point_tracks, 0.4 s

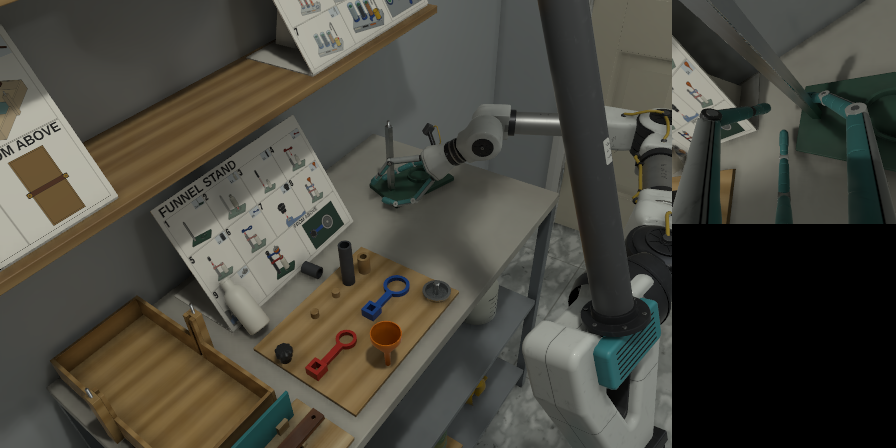R 118 -91 1469, -73 34 60, 68 46 57, 55, tips 0 -30 200, 42 11 201, -25 15 200. Base. Camera 925, -10 -77 -64
0: (420.5, 167.9, 1.397)
1: (372.1, 179.3, 1.447)
2: (391.2, 194.2, 1.490)
3: (0.000, -0.030, 0.200)
4: (0.042, 0.011, 0.201)
5: (-0.025, 0.015, 0.200)
base: (0.000, 0.000, 0.000)

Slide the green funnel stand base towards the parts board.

0: (441.3, 183.3, 1.340)
1: (393.0, 196.2, 1.398)
2: (407.5, 207.4, 1.429)
4: (0.003, 0.012, 0.193)
5: (-0.026, 0.015, 0.200)
